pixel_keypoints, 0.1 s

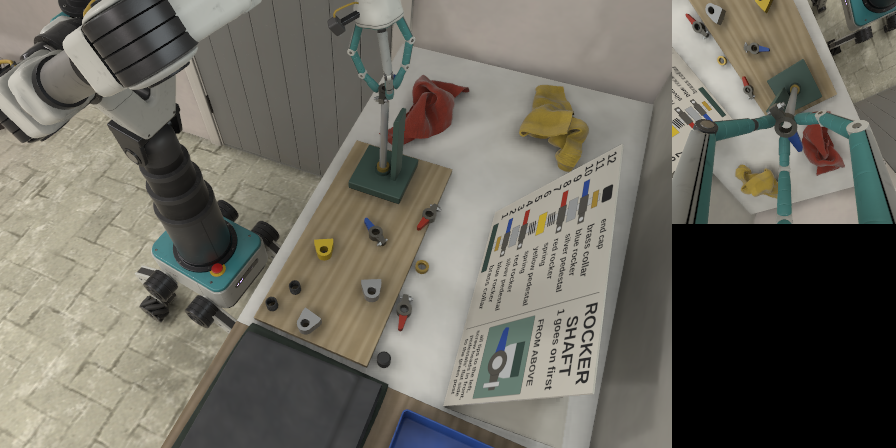R 96 -252 965, 18 60 78, -7 -78 62, 25, tips 0 -18 198, 19 11 200, -14 9 198. Camera 937, -5 -56 -83

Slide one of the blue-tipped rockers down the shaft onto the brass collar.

R545223513551313518549298508t501507498i484490494m510497497
